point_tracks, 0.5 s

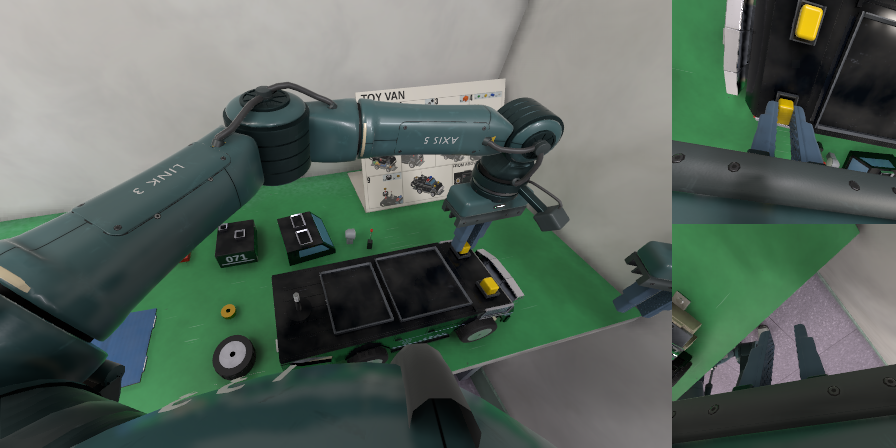R 475 130 429, 1 69 72, 96 19 -19, 23. L 228 32 479, 0 69 72, -97 17 -17, 15. Base. Head 16 46. Camera 512, 0 -70 -72
0: (709.8, 260.0, 0.342)
1: (618.9, 301.6, 0.433)
2: (651.1, 308.3, 0.425)
10: (491.7, 187.4, 0.392)
11: (454.8, 242.7, 0.476)
12: (472.2, 239.1, 0.482)
base: (0.000, 0.000, 0.000)
head: (0.272, 0.798)

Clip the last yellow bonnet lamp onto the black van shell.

0: (709.7, 260.0, 0.342)
1: (618.8, 301.5, 0.433)
2: (651.0, 308.3, 0.425)
10: (486.0, 197.9, 0.408)
11: (454.8, 249.0, 0.492)
12: (464.6, 247.0, 0.495)
head: (0.270, 0.798)
